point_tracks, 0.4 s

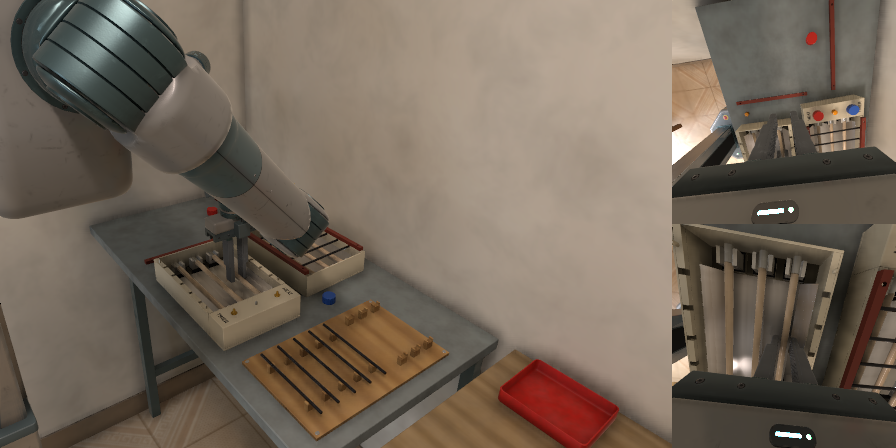R -245 123 1277, -5 89 45, 76 -26 60, 21. L -354 -144 1361, -5 89 45, 76 -26 60, 25. Base. Camera 725, 5 -89 -45
0: (233.7, 229.9, 1.223)
1: (228.1, 275.9, 1.265)
2: (242.7, 270.6, 1.289)
10: (196.5, 123.3, 1.307)
11: (207.7, 166.4, 1.375)
12: (191.9, 169.9, 1.348)
base: (0.000, 0.000, 0.000)

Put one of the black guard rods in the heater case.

0: (233.2, 219.4, 1.211)
1: (227.5, 266.1, 1.252)
2: (242.3, 260.9, 1.277)
10: (196.5, 123.3, 1.307)
11: (207.7, 166.3, 1.374)
12: (191.9, 169.8, 1.347)
